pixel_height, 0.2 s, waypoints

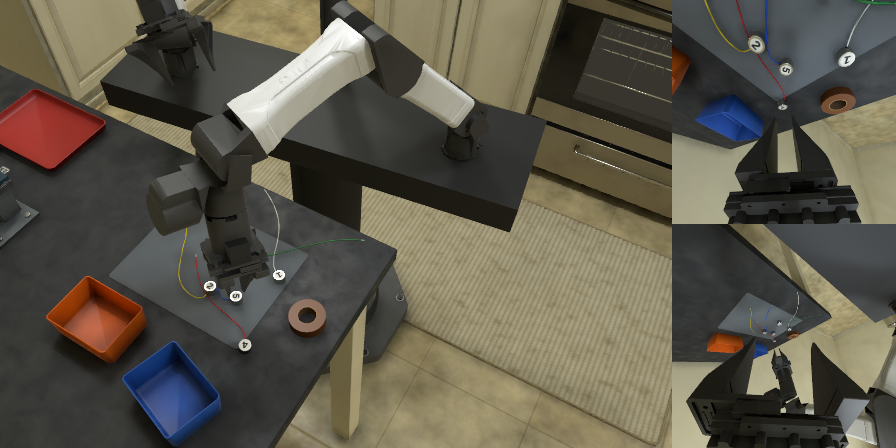R -249 671 849, 32 78 -54, 95 -26 20, 75. L -154 786 492, 9 89 -44, 91 10 39, 20. Camera 876, 0 79 61, 100 0 0

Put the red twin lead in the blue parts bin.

L215291085499508496500
